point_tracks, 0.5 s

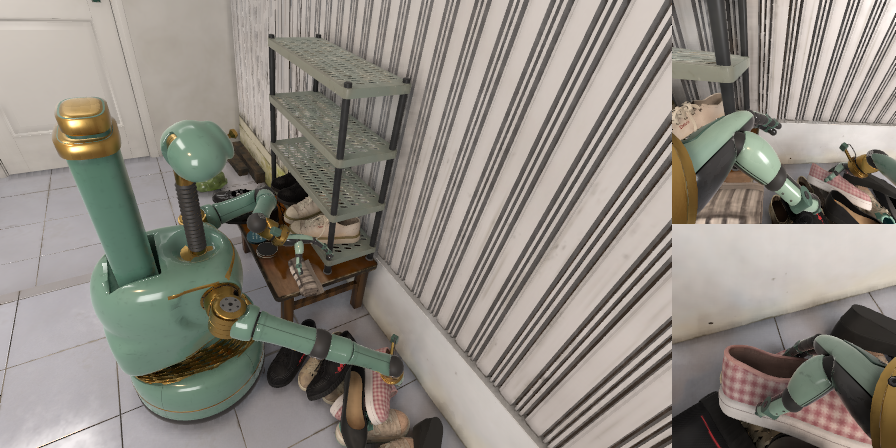R 146 458 1098, -45 18 87, 72 65 24, 63, tips 13 1 105, 18 75 105, 4 78 105. L -56 113 999, 47 88 -5, -74 36 -57, 81, tips 13 16 100, 17 -95 101, 3 -94 103. Camera 1150, 9 -78 -62
0: (405.8, 377.1, 0.993)
1: (372.6, 362.0, 1.088)
2: (390.8, 376.6, 1.108)
3: (0.013, 0.001, 0.105)
4: (0.018, 0.075, 0.105)
5: (0.004, 0.078, 0.105)
10: (295.8, 225.5, 1.005)
11: (301.3, 270.5, 0.970)
12: (328.5, 255.5, 1.028)
13: (0.013, 0.016, 0.100)
14: (0.017, -0.095, 0.101)
15: (0.003, -0.094, 0.103)

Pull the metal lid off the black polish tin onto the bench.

0: (405.8, 377.5, 0.993)
1: (372.8, 362.2, 1.089)
2: (391.8, 377.2, 1.108)
4: (0.018, 0.077, 0.105)
5: (0.004, 0.079, 0.105)
10: (295.9, 225.6, 1.005)
11: (301.4, 270.5, 0.970)
12: (328.6, 255.4, 1.028)
